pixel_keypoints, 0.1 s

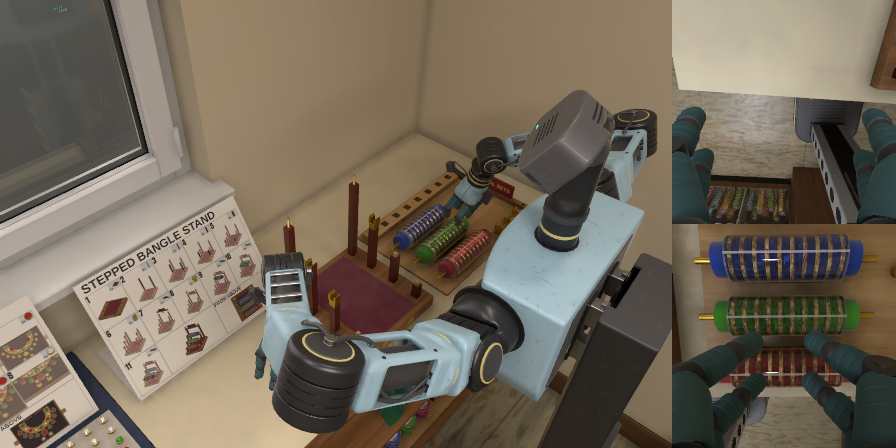R 324 -28 1560, -19 60 78, 69 -48 54, 30, tips 19 -23 131, 19 23 131, -19 23 131, -19 -23 131. L -83 245 1106, 0 75 66, 65 -51 57, 112, tips 19 66 131, 19 -66 131, -19 -66 131, -19 66 131. Base. Camera 1174, 0 -75 -66

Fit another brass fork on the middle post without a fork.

R656438526633488523645473525t500500500i500500500m500500500r500500500 L451632500478661500430728500
